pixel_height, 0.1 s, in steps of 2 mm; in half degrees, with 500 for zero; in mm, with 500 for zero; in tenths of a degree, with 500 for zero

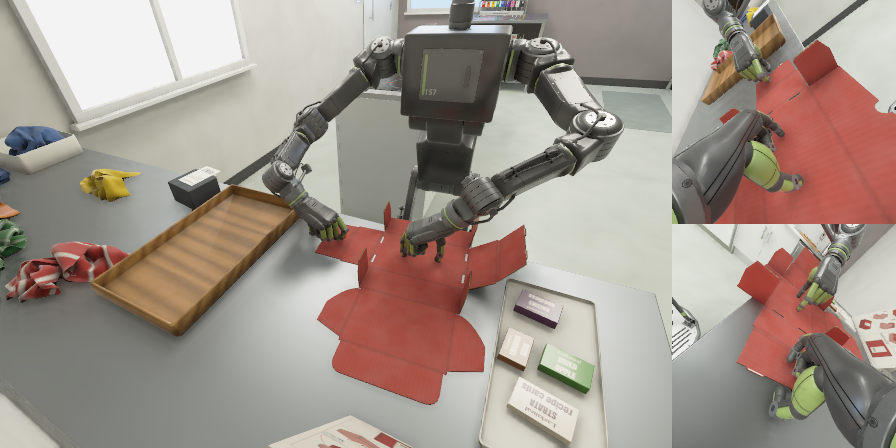R -52 590 713, 10 99 -4, 89 -11 -45, 26, tips 16 19 106, 17 75 107, 6 44 74, -10 40 66, -21 39 60. L 178 573 616, -1 100 0, 96 0 -29, 45, tips 15 -5 125, 15 -86 125, 6 -44 73, -10 -41 64, -21 -39 58. Base. Camera 1450, -3 60 80, 100 6 0

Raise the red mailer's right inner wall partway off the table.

R330241427501500501501t501499500m500500500r500500500l500500500 L420258431501500500502t500500500i500496500m500500500r500500500l500500500 B500500500
